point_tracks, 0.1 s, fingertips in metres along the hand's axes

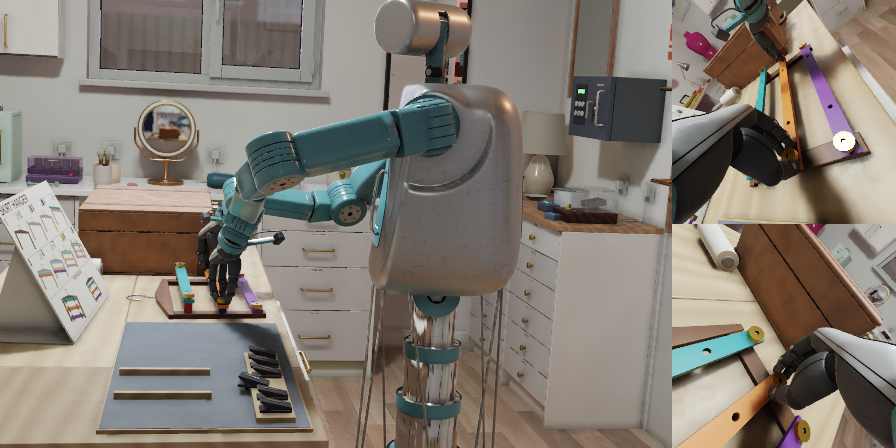R -318 109 2338, -5 99 15, -57 -15 81, 16, tips 15 32 124, 23 62 125, 6 64 125. L -245 160 2031, -5 99 14, 55 15 -82, 16, tips 16 -32 123, 24 -63 125, 6 -63 124. Base. Camera 530, 5 -99 -15
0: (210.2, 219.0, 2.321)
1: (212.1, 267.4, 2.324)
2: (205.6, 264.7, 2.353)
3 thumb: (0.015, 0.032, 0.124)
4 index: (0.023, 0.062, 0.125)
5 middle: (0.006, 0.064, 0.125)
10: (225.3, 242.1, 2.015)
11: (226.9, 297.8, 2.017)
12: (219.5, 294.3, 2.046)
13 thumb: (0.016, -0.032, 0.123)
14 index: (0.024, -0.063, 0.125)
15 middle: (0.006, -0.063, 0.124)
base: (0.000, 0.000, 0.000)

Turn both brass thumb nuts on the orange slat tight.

0: (209.9, 218.7, 2.319)
1: (208.9, 266.6, 2.327)
2: (208.3, 264.8, 2.348)
3 thumb: (0.017, 0.048, 0.118)
4 index: (0.023, 0.056, 0.123)
5 middle: (0.006, 0.054, 0.121)
10: (225.0, 242.7, 2.013)
11: (224.1, 297.7, 2.021)
12: (221.9, 295.4, 2.041)
13 thumb: (0.016, -0.047, 0.119)
14 index: (0.022, -0.056, 0.123)
15 middle: (0.006, -0.056, 0.122)
